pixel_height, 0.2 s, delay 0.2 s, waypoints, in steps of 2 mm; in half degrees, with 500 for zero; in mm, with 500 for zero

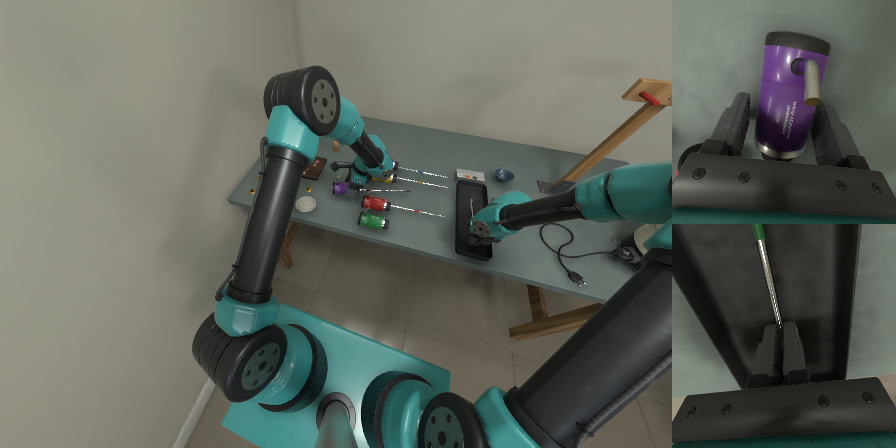R 477 667 396, 4 99 9, 95 -1 -31, 5. L 55 660 634, -35 94 1, 4 0 100, 63. Camera 1490, 0 82 57, 100 0 0

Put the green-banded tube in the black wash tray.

R473238410500499500517 L348187413500500500500
